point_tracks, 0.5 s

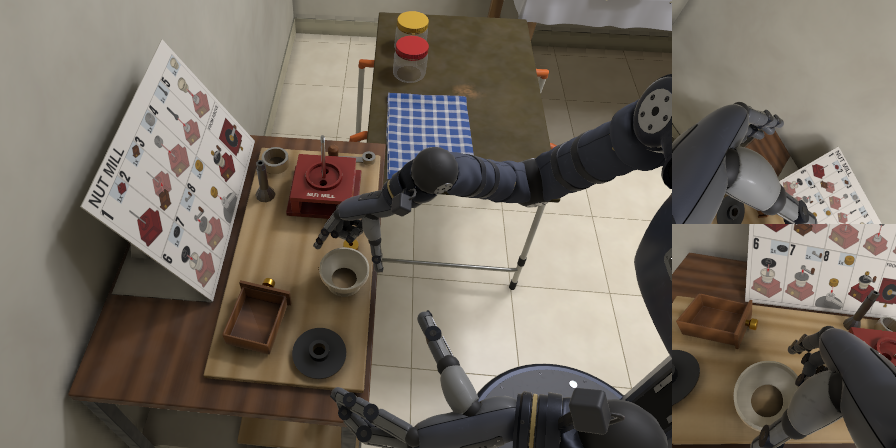R 21 54 981, -17 86 49, -91 -33 25, 72, tips 15 -12 123, 15 105 124, 6 44 74, -10 40 67, -22 39 59. L 51 140 569, -60 -58 56, 75 -65 13, 96, tips 15 12 123, 21 -106 124, 4 -106 125, -13 -107 122, -28 -104 102. Base. Camera 900, -1 -61 -80
0: (360.0, 193.8, 0.922)
1: (370.9, 262.5, 0.969)
2: (323.5, 244.8, 0.993)
3: (0.015, -0.012, 0.123)
4: (0.015, 0.105, 0.124)
5: (0.006, 0.044, 0.074)
6: (-0.010, 0.040, 0.067)
7: (-0.022, 0.039, 0.059)
10: (470.1, 454.3, 0.502)
11: (425.9, 321.6, 0.576)
12: (342.4, 398.4, 0.561)
13: (0.015, 0.012, 0.123)
14: (0.021, -0.106, 0.124)
15: (0.004, -0.106, 0.125)
16: (-0.013, -0.107, 0.122)
17: (-0.028, -0.104, 0.102)
base: (0.000, 0.000, 0.000)

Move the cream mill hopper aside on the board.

0: (356.4, 207.7, 0.940)
1: (363.2, 272.9, 0.989)
2: (324.7, 258.3, 1.009)
3: (0.015, -0.002, 0.125)
4: (0.015, 0.095, 0.125)
7: (-0.021, 0.039, 0.059)
10: (470.0, 454.3, 0.502)
11: (425.8, 321.6, 0.576)
12: (342.3, 398.4, 0.561)
